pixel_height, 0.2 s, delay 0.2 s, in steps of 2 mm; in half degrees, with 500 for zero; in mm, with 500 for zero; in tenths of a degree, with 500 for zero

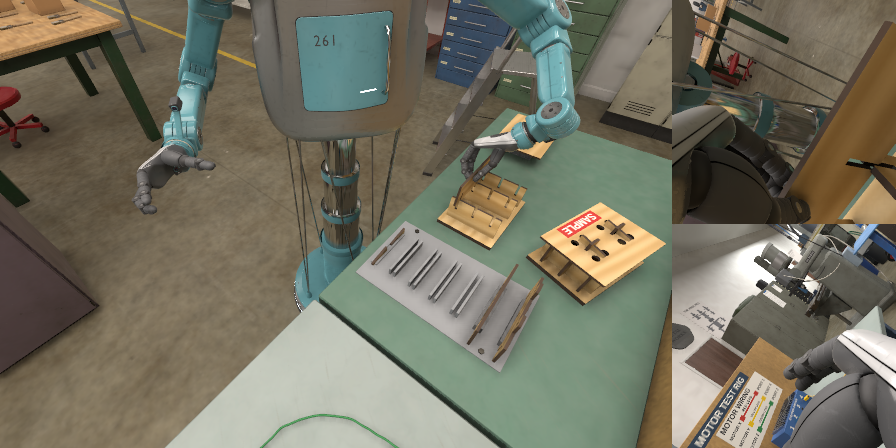R -274 360 421, 73 -16 -66, -66 4 -75, 96, tips 15 -12 123, 21 106 124, 4 106 125. L 353 573 680, -27 93 -25, 73 3 -68, 2, tips 16 -39 125, 21 -55 125, 5 -56 125. Base. Camera 1587, -2 74 67, 100 2 0

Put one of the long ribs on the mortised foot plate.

L472178502500500500498t501490497i499507497m499503499 B500500500
